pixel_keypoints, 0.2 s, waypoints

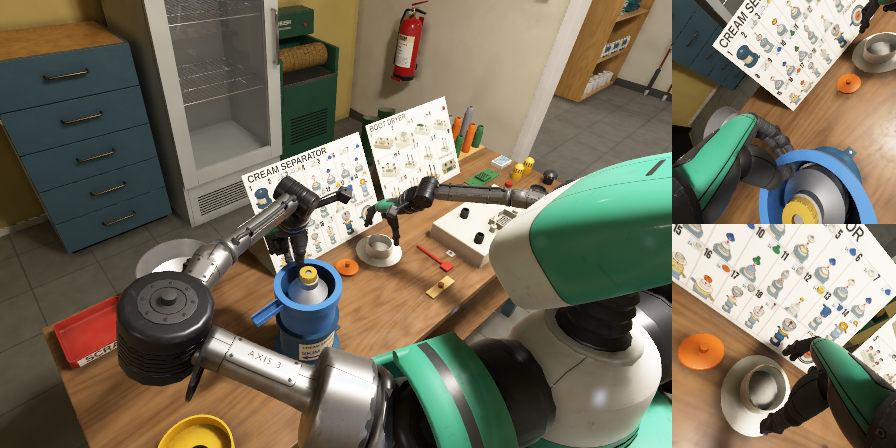R 135 23 1195, -6 77 64, -66 -51 56, 96, tips 15 -9 124, 24 102 125, 7 102 125, -10 40 66, -22 39 59. L -85 88 883, 8 90 43, 44 36 -83, 9, tips 15 -34 124, 24 -58 125, 6 -57 125, -10 -43 56, -22 -42 51. Camera 1586, 6 -77 -64

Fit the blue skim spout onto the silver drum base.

R550461499558525501532496497t500500500i500500500m500500499r500500499l501500499 L453486502464566499458556505t500503500i500498500m500498500r500500500l501501502
